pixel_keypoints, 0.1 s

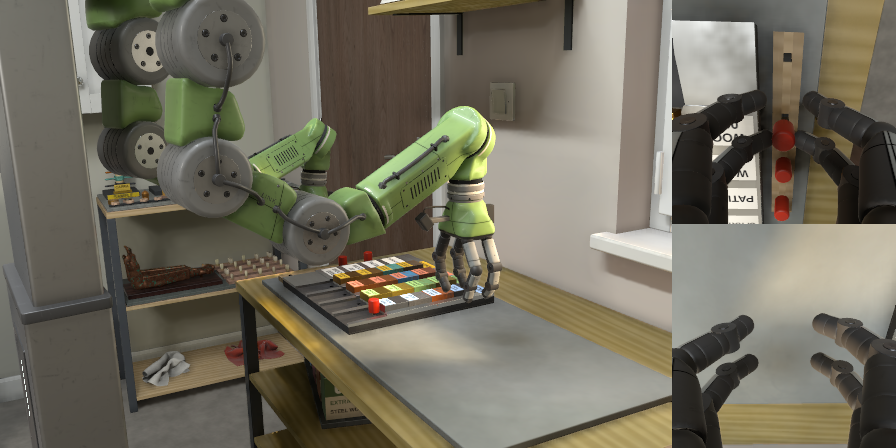R 217 105 1162, 5 97 22, -42 -18 89, 46, tips 19 -31 147, 18 31 147, -18 31 147, -18 -31 147. L -62 56 1608, -7 98 18, -42 -19 89, 28, tips 18 22 147, 18 -22 147, -18 -16 145, -18 16 145. Base. Camera 498, -4 -97 -23

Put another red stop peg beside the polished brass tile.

R628487500641601498616583502t500500500i500500500m500500500r500500500 L479450486472524484478530488t500500500i500500500m500514495r500486495 B500500500
